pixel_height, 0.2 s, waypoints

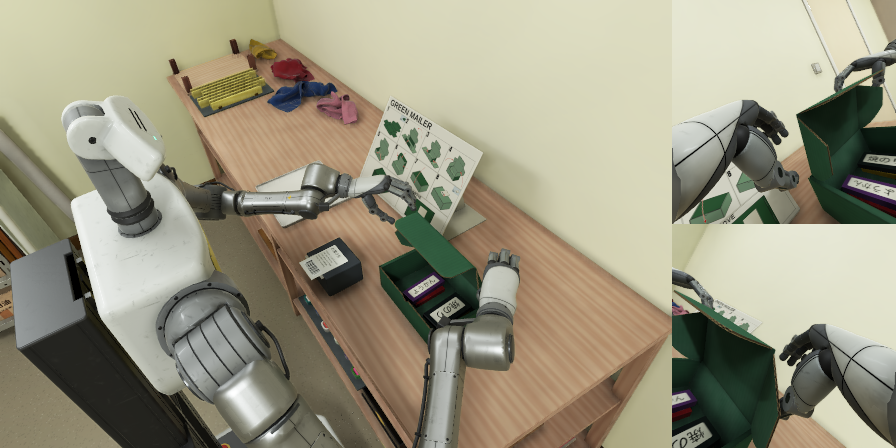R 231 821 667, 16 73 66, 38 -66 65, 65, tips 12 10 134, 25 91 135, 7 91 135, -12 92 131. L 60 830 918, 61 75 -26, -77 64 2, 55, tips 13 -17 134, 25 -90 135, 6 -86 135, -11 -85 131. Base. Camera 1016, -9 68 73, 99 13 0

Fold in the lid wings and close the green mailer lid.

R490278195500500500502t500499499i500500500m500500500r500500500 L376220174513487521485t500496500i500507500m500504500r500505500
